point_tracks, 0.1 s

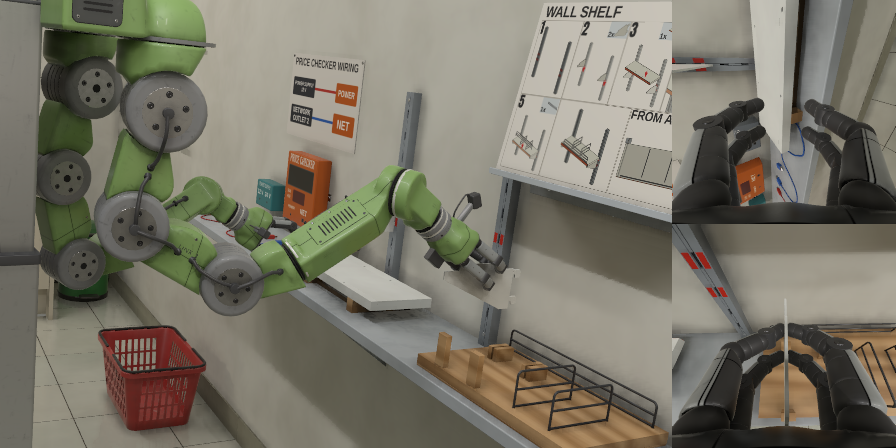R 269 90 1429, 66 56 50, 47 21 -86, 0, tips 18 -4 145, 18 9 145, -18 7 146, -18 -5 146. L -102 64 1835, 71 49 51, -53 84 -7, 44, tips 18 30 147, 18 -30 147, -18 -30 147, -18 30 147. Base. Camera 523, 11 -97 -20
0: (447.5, 236.5, 1.368)
1: (484.2, 272.5, 1.437)
2: (491.3, 275.5, 1.420)
3: (0.018, -0.004, 0.145)
4: (0.018, 0.009, 0.145)
5: (-0.018, 0.007, 0.146)
6: (-0.018, -0.005, 0.146)
10: (249.6, 225.2, 1.774)
11: (282.2, 263.1, 1.833)
12: (297.5, 239.1, 1.837)
13: (0.018, 0.030, 0.147)
14: (0.018, -0.030, 0.147)
15: (-0.018, -0.030, 0.147)
16: (-0.018, 0.030, 0.147)
base: (0.000, 0.000, 0.000)

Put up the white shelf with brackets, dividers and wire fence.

0: (432.4, 219.1, 1.404)
1: (468.7, 255.0, 1.472)
2: (475.5, 257.8, 1.455)
3: (0.018, 0.023, 0.127)
4: (0.018, -0.029, 0.118)
5: (-0.018, -0.034, 0.116)
6: (-0.018, 0.035, 0.115)
10: (249.6, 225.2, 1.774)
11: (282.2, 263.2, 1.833)
12: (297.5, 239.1, 1.837)
